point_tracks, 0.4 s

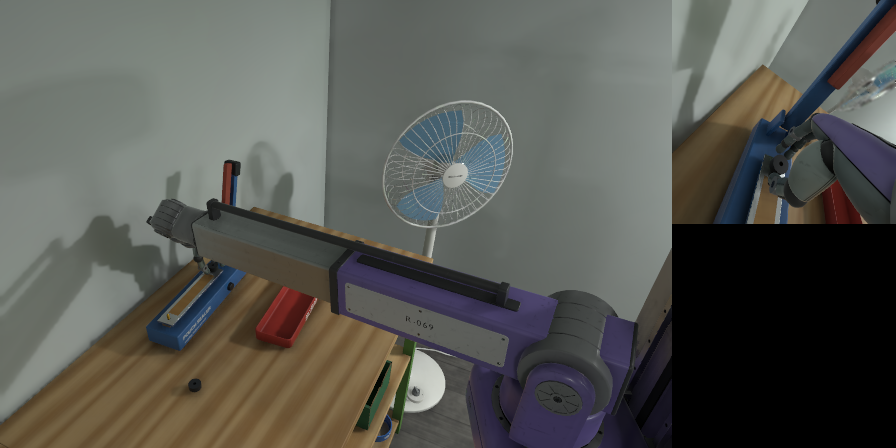R -303 101 1228, -5 83 56, 56 -44 70, 29, tips 15 26 121, 24 69 123, 6 69 123, -8 31 78, -18 33 69. Base. Camera 860, 4 -83 -56
0: (208.1, 223.7, 1.161)
1: (205.0, 268.8, 1.211)
2: (219.5, 259.1, 1.245)
3: (0.015, 0.026, 0.121)
4: (0.024, 0.069, 0.123)
5: (0.006, 0.069, 0.123)
6: (-0.008, 0.031, 0.078)
7: (-0.018, 0.033, 0.069)
base: (0.000, 0.000, 0.000)

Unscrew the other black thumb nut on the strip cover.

0: (207.0, 223.6, 1.161)
1: (204.3, 268.5, 1.212)
2: (220.2, 259.6, 1.243)
3: (0.015, 0.025, 0.122)
4: (0.023, 0.069, 0.123)
6: (-0.008, 0.030, 0.077)
7: (-0.018, 0.033, 0.071)
